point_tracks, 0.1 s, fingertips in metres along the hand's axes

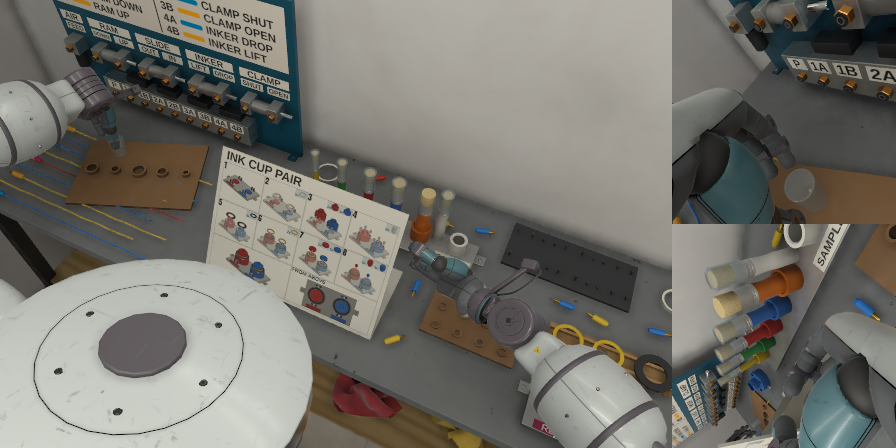R 141 42 1062, -82 -57 10, 4 12 99, 11, tips 24 36 133, 26 80 136, 9 55 93. L -574 -226 1397, -1 60 80, 58 65 -49, 43, tips 21 -26 153, 34 -90 155, 9 -90 154. Base. Camera 1059, 1 -61 -80
0: (460.3, 281.0, 1.050)
1: (408.8, 244.2, 1.046)
2: (407.3, 245.6, 1.077)
3 thumb: (0.024, 0.036, 0.133)
4 index: (0.026, 0.080, 0.136)
5 middle: (0.009, 0.055, 0.093)
10: (92.4, 96.9, 1.302)
11: (113.4, 141.3, 1.382)
12: (104.1, 127.1, 1.413)
13 thumb: (0.021, -0.026, 0.153)
14 index: (0.034, -0.090, 0.155)
15 middle: (0.009, -0.090, 0.154)
base: (0.000, 0.000, 0.000)

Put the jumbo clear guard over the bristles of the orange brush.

0: (460.2, 280.8, 1.050)
1: (408.8, 244.0, 1.047)
2: (407.3, 245.4, 1.078)
4 index: (0.026, 0.080, 0.135)
10: (94.7, 96.5, 1.310)
11: (115.4, 140.7, 1.390)
12: (106.1, 126.5, 1.421)
14 index: (0.034, -0.089, 0.154)
